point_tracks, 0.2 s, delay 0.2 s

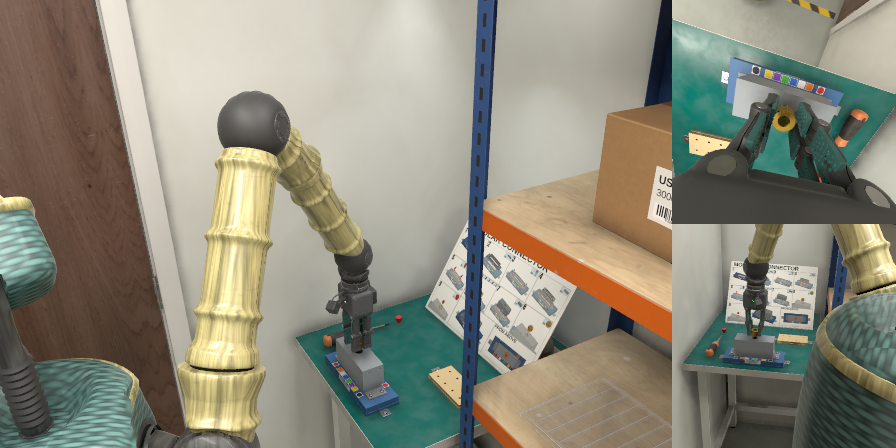R 52 278 1457, 6 90 43, -43 -36 83, 25. Camera 1009, -6 -90 -43
0: (354.4, 295.5, 1.405)
1: (360.9, 342.7, 1.438)
2: (352.3, 332.9, 1.475)

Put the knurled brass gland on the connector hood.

0: (354.3, 295.9, 1.407)
1: (358.4, 340.3, 1.449)
2: (354.6, 335.9, 1.466)
